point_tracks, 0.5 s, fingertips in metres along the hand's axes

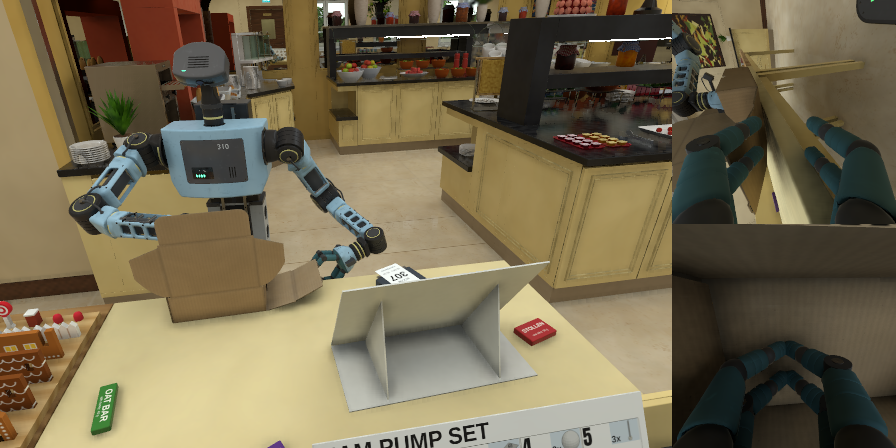R -373 210 1136, 11 89 44, 98 -17 11, 0, tips 18 -3 129, 19 6 130, -19 7 131, -19 -2 130. L -61 159 1262, -85 48 -20, 37 83 42, 45, tips 19 31 131, 19 -31 131, -19 -31 131, -19 32 131. Base. Camera 1491, -3 -90 -44
0: (191.4, 261.5, 1.083)
1: (199.0, 298.3, 1.135)
2: (206.2, 296.9, 1.137)
3 thumb: (0.018, -0.003, 0.129)
4 index: (0.019, 0.006, 0.130)
5 middle: (-0.019, 0.007, 0.131)
6 ring: (-0.019, -0.002, 0.130)
10: (348.1, 254.8, 1.285)
11: (319.7, 281.9, 1.276)
12: (311.5, 265.7, 1.248)
13 thumb: (0.019, 0.031, 0.131)
14 index: (0.019, -0.031, 0.131)
15 middle: (-0.019, -0.031, 0.131)
16 ring: (-0.019, 0.032, 0.131)
base: (0.000, 0.000, 0.000)

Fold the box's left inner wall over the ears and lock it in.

0: (191.9, 264.3, 1.087)
1: (199.1, 300.9, 1.139)
2: (206.3, 299.6, 1.142)
3 thumb: (0.018, 0.016, 0.117)
4 index: (0.019, -0.026, 0.108)
5 middle: (-0.019, -0.024, 0.109)
6 ring: (-0.019, 0.028, 0.108)
10: (336.5, 239.6, 1.217)
11: (307.8, 269.3, 1.216)
12: (296.8, 251.6, 1.196)
14 index: (0.019, -0.032, 0.131)
16 ring: (-0.019, 0.031, 0.131)
